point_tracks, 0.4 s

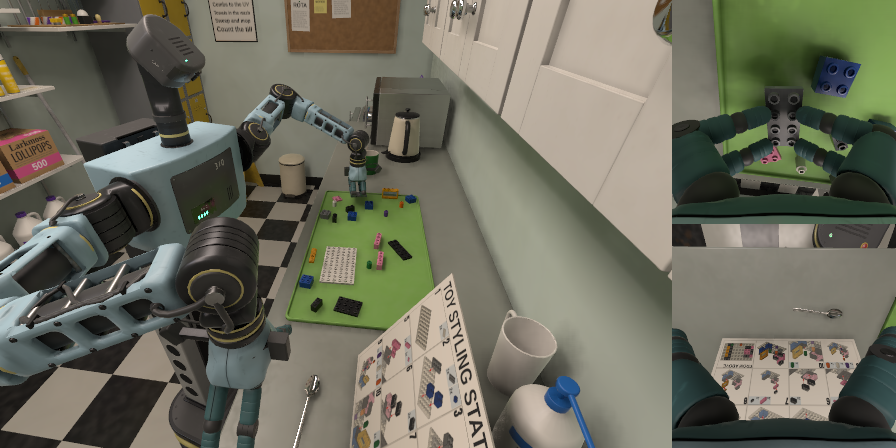R -104 221 416, 0 84 55, 12 -55 83, 112, tips 19 -95 113, 19 94 113, -19 94 113, -19 -94 113. L 80 -109 1260, 0 83 55, 7 55 -83, 20, tips 19 18 108, 19 -18 108, -19 -18 108, -19 18 108. Base. Camera 636, 0 -83 -55
0: (239.1, 333.7, 0.350)
1: (235.3, 451.3, 0.361)
2: (269.5, 349.2, 0.470)
3: (0.019, -0.095, 0.113)
4: (0.019, 0.094, 0.113)
5: (-0.019, 0.094, 0.113)
6: (-0.019, -0.094, 0.113)
10: (356.5, 166.8, 1.194)
11: (356.1, 197.7, 1.244)
12: (354.8, 192.9, 1.277)
13: (0.019, 0.018, 0.108)
14: (0.019, -0.018, 0.108)
15: (-0.019, -0.018, 0.108)
16: (-0.019, 0.018, 0.108)
base: (0.000, 0.000, 0.000)

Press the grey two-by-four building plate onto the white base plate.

0: (238.8, 334.6, 0.349)
1: (235.1, 452.2, 0.361)
2: (269.4, 349.8, 0.470)
10: (350.9, 180.0, 1.078)
11: (350.0, 212.5, 1.133)
12: (349.7, 208.8, 1.154)
13: (0.019, 0.014, 0.106)
14: (0.019, -0.013, 0.105)
15: (-0.019, -0.014, 0.105)
16: (-0.019, 0.013, 0.105)
